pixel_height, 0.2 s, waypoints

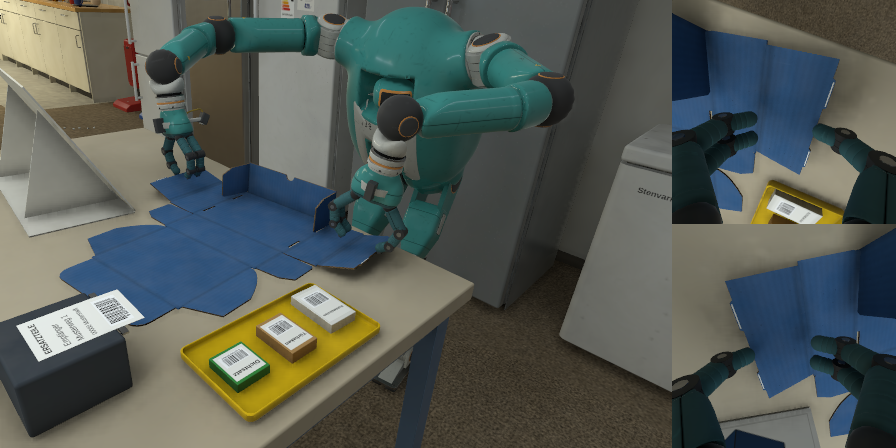R -318 406 1018, 15 98 -12, 71 -19 -68, 57, tips 0 -39 135, 12 35 135, -12 35 134. L 73 405 751, -17 98 9, 87 19 -45, 56, tips 0 39 135, 12 -35 135, -12 -35 135. Base. Camera 443, 3 45 89, 100 -7 0

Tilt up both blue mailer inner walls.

R187170050499500499485t500509497i500499500m500500500 L355231051501500501485t500491498i500500500m500500500
